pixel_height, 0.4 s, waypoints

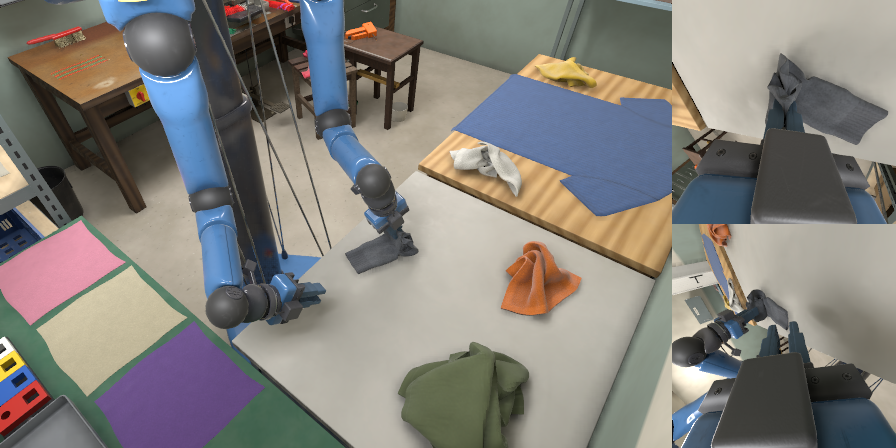R -69 786 547, 66 56 50, -44 83 -34, 17. L 127 833 769, 30 94 19, -79 35 -50, 7. Base. Camera 1047, -2 72 69, 100 3 0

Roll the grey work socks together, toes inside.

R315293261 L389234209513505478497 B500500500
